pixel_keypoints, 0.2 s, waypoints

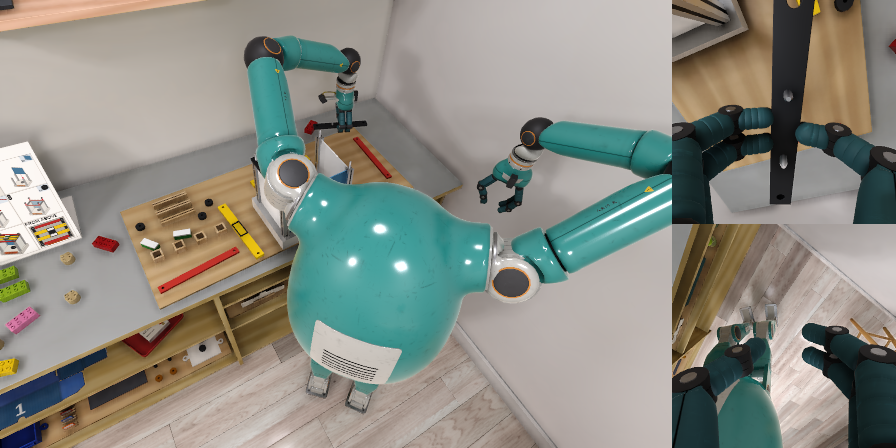R 428 -59 1024, -9 60 79, 92 35 -16, 31, tips 0 -25 145, 12 23 147, -12 23 147. L 17 -331 1279, -8 60 80, -20 -79 58, 16, tips 0 18 129, 12 -16 130, -12 -16 130. Base. Camera 1001, 8 -60 -79

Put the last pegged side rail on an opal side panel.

R676419500647462499664470500t500501500i500499500m500499499 L508298447504344448503350453t500481487i500516491m500516491 B500500500
